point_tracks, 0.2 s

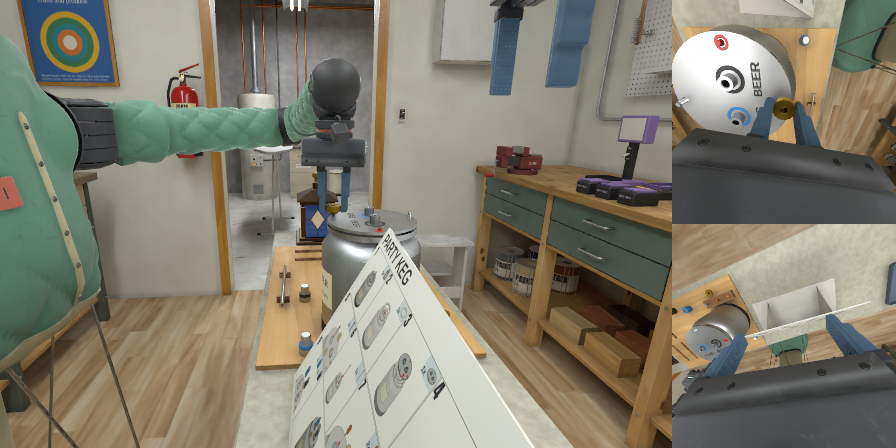R 176 -134 350, -1 96 27, -2 27 -96, 110. L -4 -36 703, -1 96 28, -99 -4 12, 28. Base. Camera 1189, 1 -96 -27
0: (547.0, -75.5, 0.318)
1: (498.4, 83.2, 0.413)
2: (565.5, 69.2, 0.288)
10: (333.4, 137.5, 0.670)
11: (320.0, 203.2, 0.706)
12: (345.8, 204.3, 0.701)
base: (0.000, 0.000, 0.000)

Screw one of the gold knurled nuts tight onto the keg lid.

0: (547.2, -75.5, 0.318)
1: (498.6, 83.3, 0.413)
2: (565.8, 69.5, 0.288)
10: (333.7, 141.8, 0.673)
11: (327.6, 207.5, 0.707)
12: (338.5, 207.9, 0.704)
